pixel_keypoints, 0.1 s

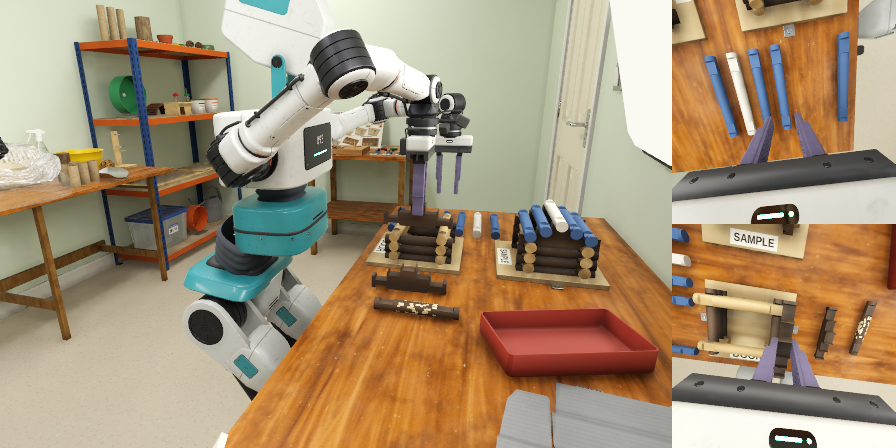R 189 -36 986, 1 96 29, -31 28 -91, 23. L 349 -108 1349, 2 96 29, -95 -7 31, 40. Base. Camera 404, -2 -96 -29

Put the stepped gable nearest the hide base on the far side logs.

R586391548585463543583469551 L612390500600446500619448500 B500500500
